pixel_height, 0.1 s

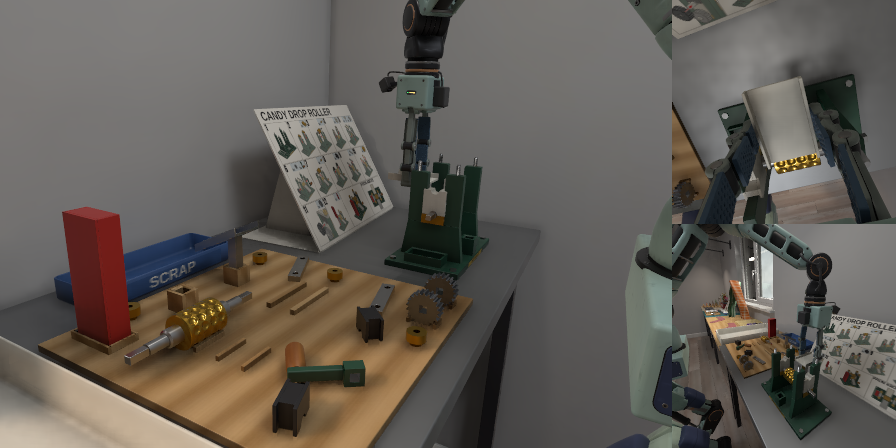R 159 160 924, 0 100 0, 49 0 87, 55. Base. Camera 312, 1 28 96, 100 -3 0

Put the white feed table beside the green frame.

R414175147500500500489 B500500500
